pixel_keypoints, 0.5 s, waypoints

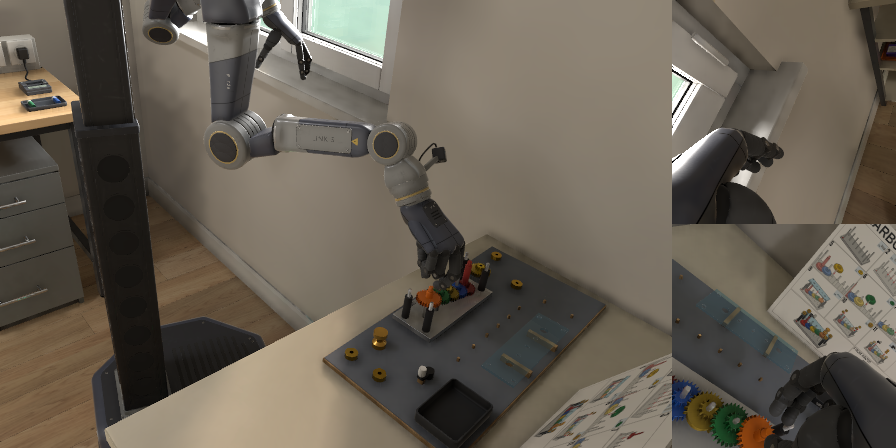R 166 88 948, -8 85 52, 71 42 -57, 14, tips 15 32 124, 23 62 125, 7 62 125, -10 40 66, -21 39 59. L -139 -389 1405, -25 83 50, -97 -18 -19, 96, tips 15 12 123, 21 -106 124, 4 -106 125, -13 -107 122, -28 -104 102. Base. Camera 671, 8 -85 -53

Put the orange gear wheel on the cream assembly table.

R606504515584583515602599513t500500500i500500500m500500500r500500499l500500500 L454197500 B500500500
